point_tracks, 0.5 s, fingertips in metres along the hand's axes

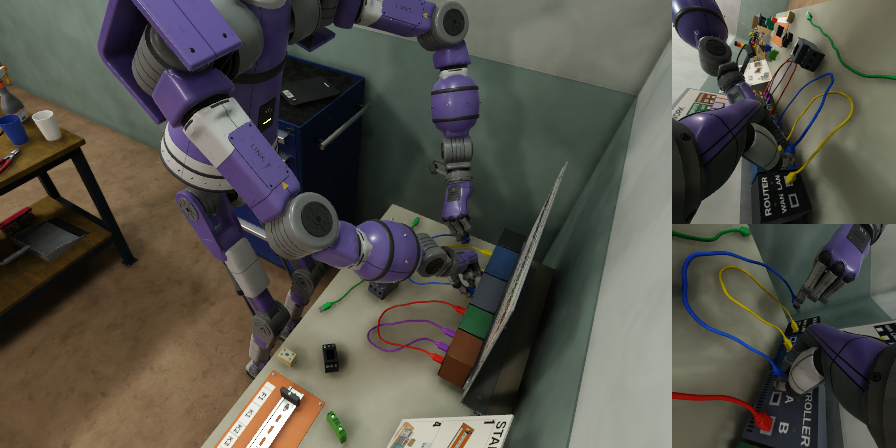R 316 152 987, 48 79 38, 52 -61 59, 3, tips 16 35 124, 16 60 125, 7 45 63, -10 43 55. L 329 32 1070, 46 81 36, 52 -57 63, 2, tips 17 -34 124, 17 -57 126, 7 -45 63, -10 -43 55. Base. Camera 1526, 2 -71 -70
0: (449.6, 248.8, 0.941)
1: (467.2, 291.0, 0.980)
2: (470.5, 284.1, 0.994)
3 thumb: (0.016, 0.035, 0.124)
4 index: (0.016, 0.060, 0.125)
5 middle: (0.007, 0.045, 0.063)
6 ring: (-0.010, 0.043, 0.055)
10: (446.4, 196.4, 1.027)
11: (464.9, 233.2, 1.077)
12: (462.1, 238.2, 1.063)
13 thumb: (0.017, -0.034, 0.124)
14 index: (0.017, -0.057, 0.126)
15 middle: (0.007, -0.045, 0.063)
16 ring: (-0.010, -0.043, 0.055)
base: (0.000, 0.000, 0.000)

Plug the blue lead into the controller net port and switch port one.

0: (449.1, 247.9, 0.940)
1: (466.6, 290.6, 0.978)
2: (470.2, 283.1, 0.993)
3 thumb: (0.016, 0.033, 0.124)
4 index: (0.016, 0.061, 0.126)
6 ring: (-0.010, 0.043, 0.056)
10: (446.5, 196.4, 1.027)
11: (464.9, 233.4, 1.076)
12: (462.3, 238.0, 1.063)
13 thumb: (0.019, -0.048, 0.120)
14 index: (0.019, -0.044, 0.121)
